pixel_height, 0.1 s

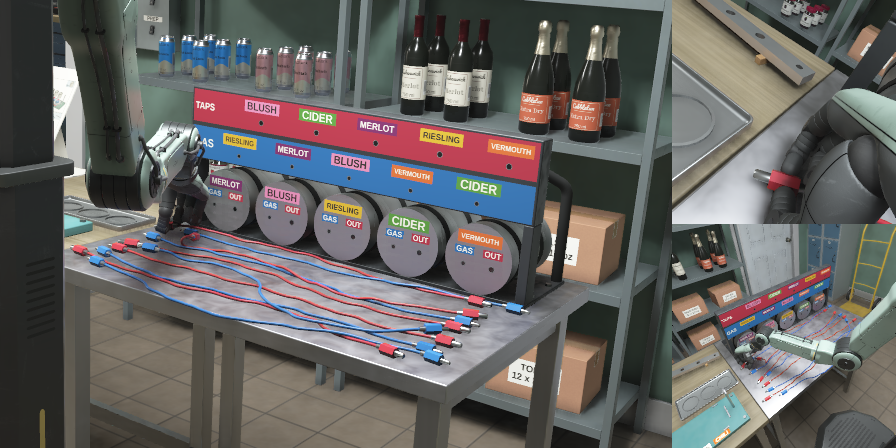R -311 556 1960, -23 97 8, 29 -1 96, 2, tips 22 40 127, 25 69 128, 8 53 86, -13 48 76. Base. Camera 558, 2 25 97, 100 -7 0

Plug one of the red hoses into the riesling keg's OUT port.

R168225013500500500498t502514494i502487494m500500496r500500497 B500500500
